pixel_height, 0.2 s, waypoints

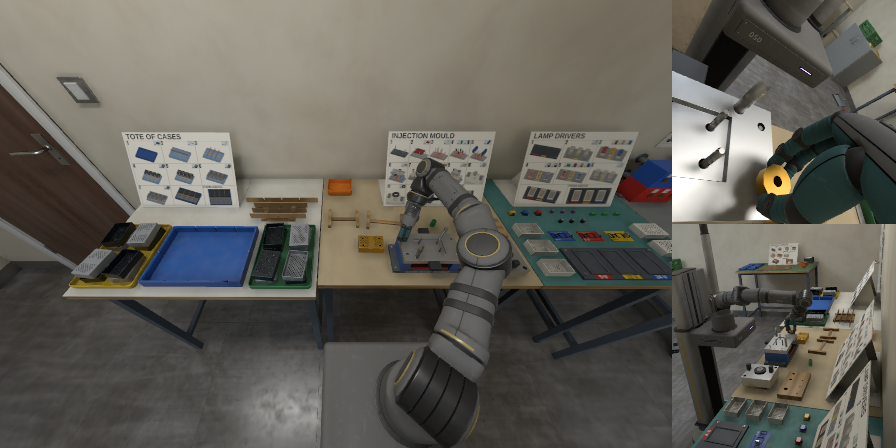R 230 577 471, -1 100 0, -57 0 -82, 20, tips 11 23 104, 20 56 106, 5 56 106. Base. Head 0 48. Camera 675, 0 74 67, 100 0 0

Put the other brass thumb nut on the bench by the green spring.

R405232107499501500485t504518495i498486495m500489496 B500500500 E501501
